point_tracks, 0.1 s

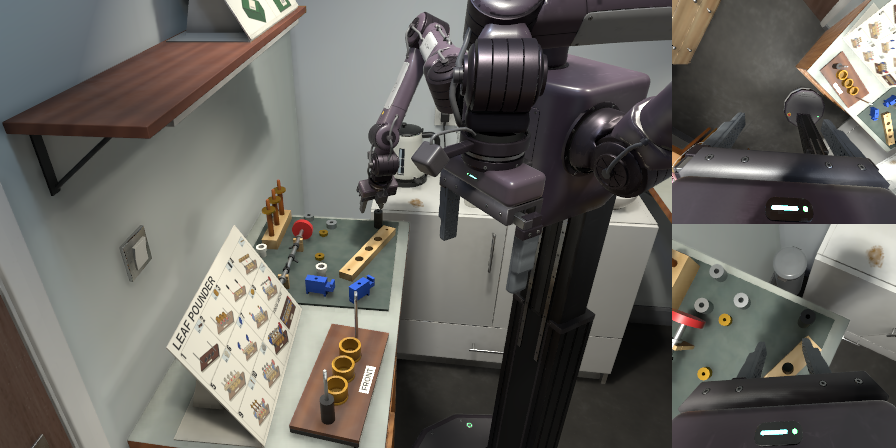R 111 -54 1629, -12 55 83, 94 -21 27, 51. L 169 34 614, 4 85 52, -45 -45 77, 110. Base. Camera 930, -4 -85 -52
0: (377.9, 182.0, 1.530)
1: (360.1, 207.9, 1.620)
2: (381.2, 203.2, 1.639)
10: (490.9, 158.2, 0.551)
11: (445.3, 226.9, 0.664)
12: (519.0, 282.2, 0.563)
base: (0.000, 0.000, 0.000)

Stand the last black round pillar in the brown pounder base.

0: (380.5, 178.2, 1.568)
1: (364.0, 203.1, 1.661)
2: (385.3, 199.3, 1.676)
10: (490.8, 158.5, 0.551)
11: (445.3, 227.1, 0.664)
12: (518.9, 282.4, 0.563)
